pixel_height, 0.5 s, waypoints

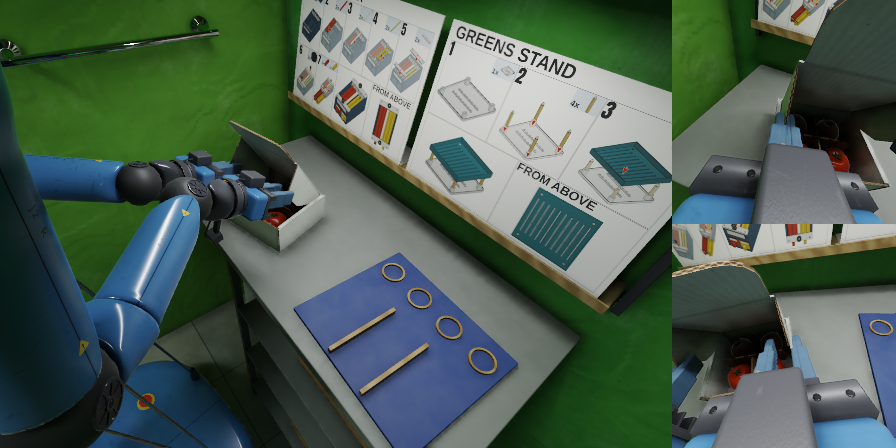R -79 485 601, 56 45 69, 78 1 -63, 24. L -198 507 713, 57 33 75, 79 0 -61, 2. Base. Camera 631, 5 68 73, 100 -7 0

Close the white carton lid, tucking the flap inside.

R300183209472494486528 L233168122499500500498 B500500500
